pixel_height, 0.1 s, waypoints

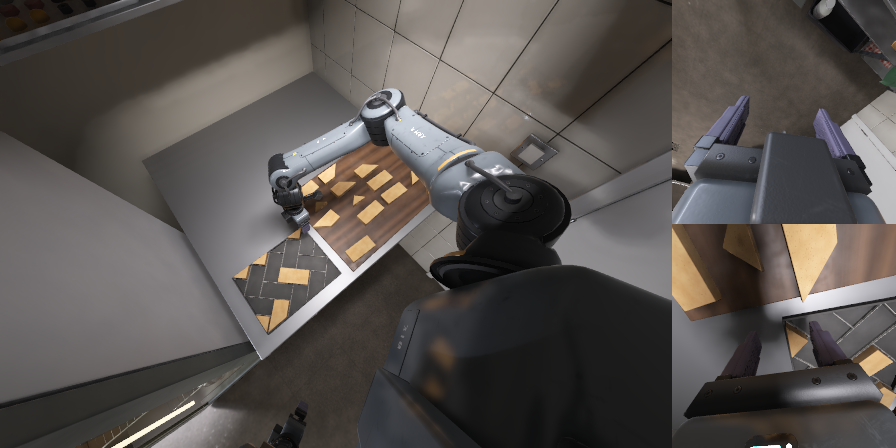R -136 774 336, 0 100 0, 63 0 -77, 69. L -117 805 -279, 0 100 0, 43 0 90, 94. Base. Head -64 67. Camera 841, 0 92 39, 100 0 0

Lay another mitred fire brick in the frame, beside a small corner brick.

R313195069500499500500 L293425037 B500500500 E505500
